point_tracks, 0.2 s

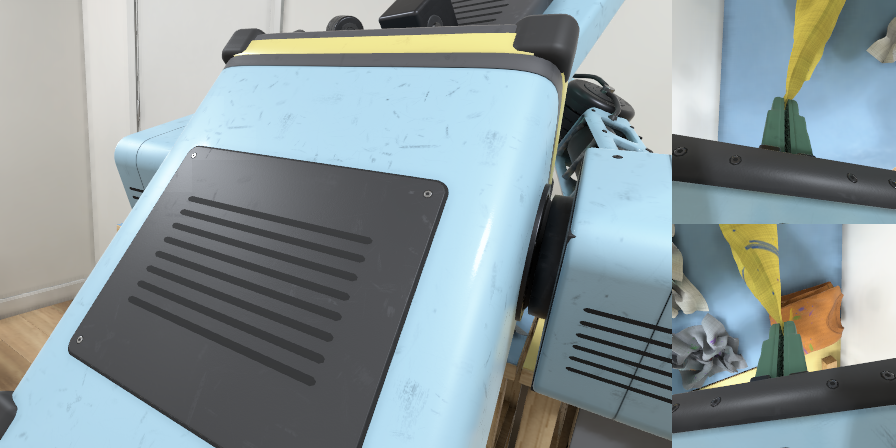R 235 -184 862, 8 86 50, 50 -47 73, 3. L 35 -232 975, 8 87 49, -50 46 -74, 2. Base. Camera 1058, 9 -97 -23
0: (448.5, 78.3, 0.802)
1: (443.5, 138.5, 0.854)
2: (446.7, 135.2, 0.871)
10: (346.3, 74.9, 0.917)
11: (347.3, 128.4, 0.967)
12: (351.6, 125.8, 0.983)
base: (0.000, 0.000, 0.000)

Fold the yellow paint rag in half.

0: (450.0, 69.5, 0.799)
1: (444.7, 130.7, 0.850)
2: (448.3, 127.1, 0.869)
10: (347.3, 67.5, 0.913)
11: (348.5, 121.4, 0.964)
12: (352.4, 119.1, 0.979)
